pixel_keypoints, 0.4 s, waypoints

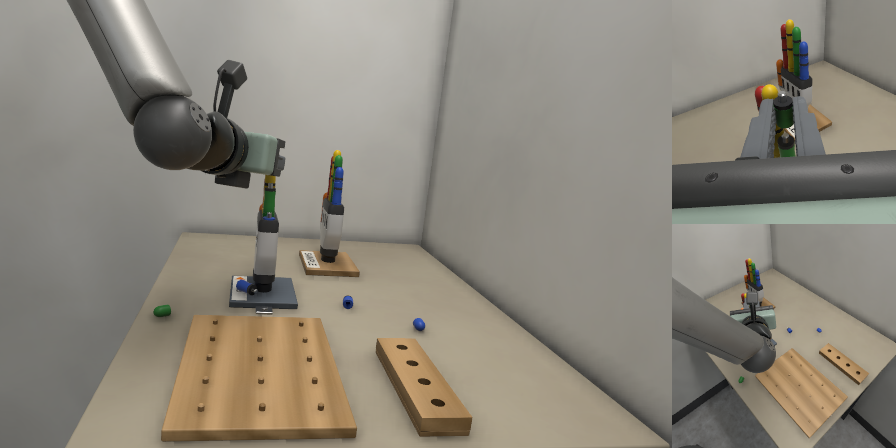R -95 -91 733, 33 2 94, 93 16 -33, 15. Base. Camera 281, 10 -97 -20

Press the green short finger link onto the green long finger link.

R389396504427413500439416507 B500500500
